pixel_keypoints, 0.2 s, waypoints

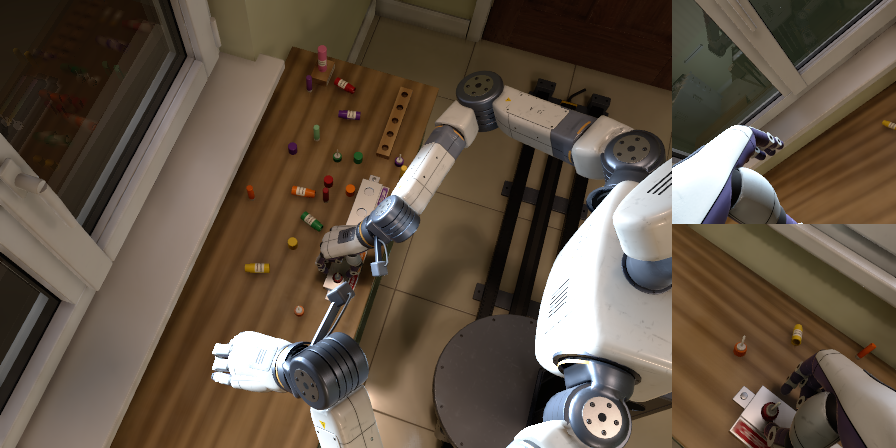R 4 101 1421, -3 58 81, -99 -14 6, 21, tips 16 22 124, 15 73 125, 7 43 68, -10 41 60, -22 40 54. L -103 205 972, 0 40 92, 94 30 -13, 96, tips 15 12 123, 21 -106 124, 4 -106 125, -13 -107 122, -28 -104 102. Base. Camera 2144, 1 -40 -92

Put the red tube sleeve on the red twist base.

R503497486512544490489540488t499500500i500501500m500500506r500499506l501499505 L421677500 B500501500
